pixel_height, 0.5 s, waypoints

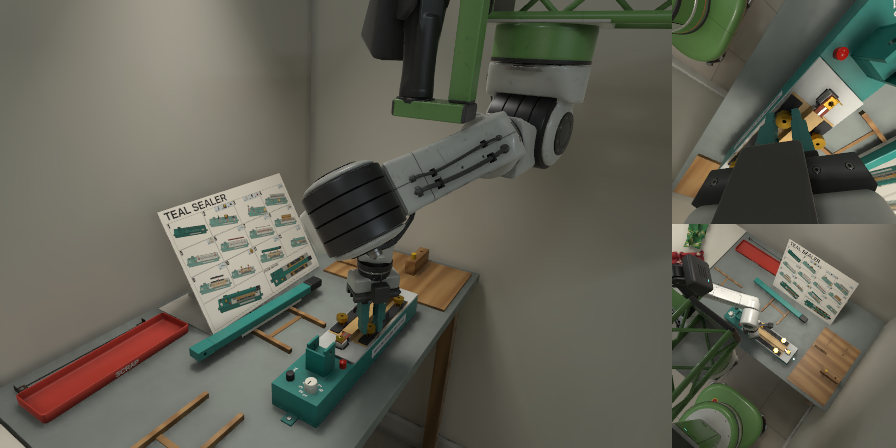R 89 530 767, 0 100 1, -95 0 -31, 22. Base. Camera 617, 1 37 93, 100 -3 0

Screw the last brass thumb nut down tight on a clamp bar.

R369323087500512500515 B501500500
